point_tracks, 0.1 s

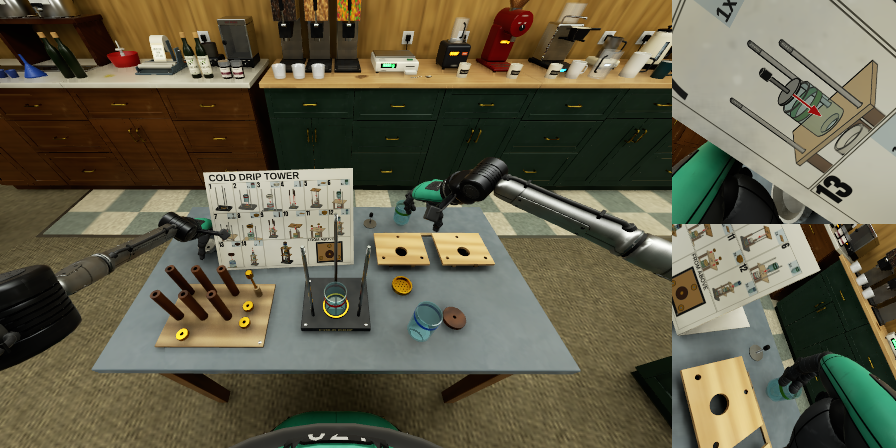R 230 -17 636, 21 59 78, -56 -58 59, 70, tips 15 4 125, 24 89 126, 6 89 125, -10 40 66, -22 39 60. L -430 67 807, -26 68 69, 2 72 -70, 84, tips 15 2 125, 24 -96 125, 6 -97 125, -10 -40 66, -21 -39 60. Base. Head 0 43. Camera 1388, 0 -70 -72
0: (426.0, 184.2, 0.542)
1: (435.9, 226.8, 0.610)
2: (409.4, 207.3, 0.663)
3: (0.015, 0.004, 0.125)
4: (0.024, 0.089, 0.126)
5: (0.006, 0.089, 0.125)
6: (-0.010, 0.040, 0.066)
7: (-0.022, 0.039, 0.060)
10: (202.4, 218.2, 0.725)
11: (200.8, 255.6, 0.771)
12: (211.7, 231.6, 0.843)
13: (0.015, 0.002, 0.125)
14: (0.024, -0.096, 0.125)
15: (0.006, -0.097, 0.125)
16: (-0.010, -0.040, 0.066)
17: (-0.021, -0.039, 0.060)
base: (0.000, 0.000, 0.000)
head: (0.002, 0.752)

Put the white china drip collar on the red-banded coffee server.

0: (426.0, 184.3, 0.543)
1: (435.9, 226.9, 0.610)
2: (409.3, 207.4, 0.663)
4: (0.024, 0.090, 0.126)
5: (0.006, 0.090, 0.126)
7: (-0.021, 0.039, 0.059)
10: (202.5, 218.4, 0.725)
11: (201.3, 255.0, 0.773)
12: (211.4, 232.4, 0.841)
13: (0.015, -0.002, 0.125)
14: (0.024, -0.091, 0.125)
15: (0.006, -0.091, 0.125)
17: (-0.021, -0.039, 0.059)
head: (-0.001, 0.750)
